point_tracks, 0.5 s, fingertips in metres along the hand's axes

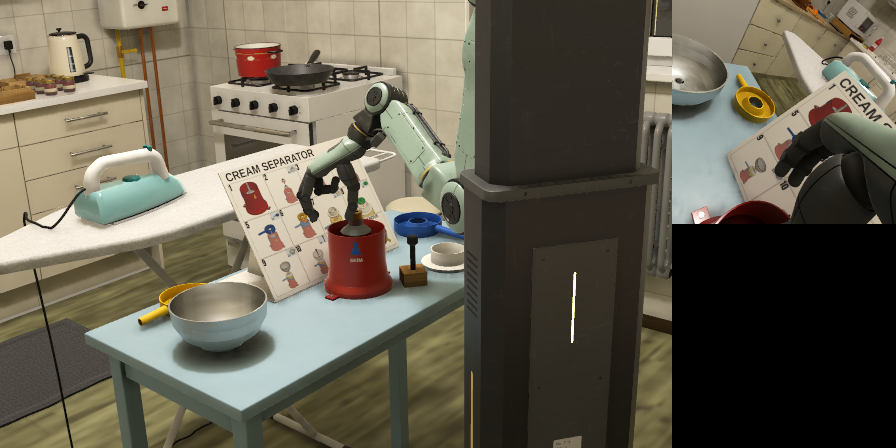R -10 -25 1790, 5 95 31, -99 1 14, 56, tips 24 19 149, 31 94 150, 8 94 150, -13 49 80. Base. Camera 723, -5 -95 -32
0: (327.3, 156.5, 1.753)
1: (348.2, 211.2, 1.785)
2: (312.8, 211.6, 1.796)
3 thumb: (0.024, 0.019, 0.149)
4 index: (0.031, 0.094, 0.150)
5 middle: (0.008, 0.094, 0.150)
6 ring: (-0.013, 0.049, 0.080)
base: (0.000, 0.000, 0.000)

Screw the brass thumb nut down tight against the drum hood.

0: (325.4, 156.4, 1.757)
1: (343.4, 211.0, 1.790)
2: (313.9, 211.3, 1.799)
3 thumb: (0.009, 0.022, 0.147)
6 ring: (-0.013, 0.049, 0.079)
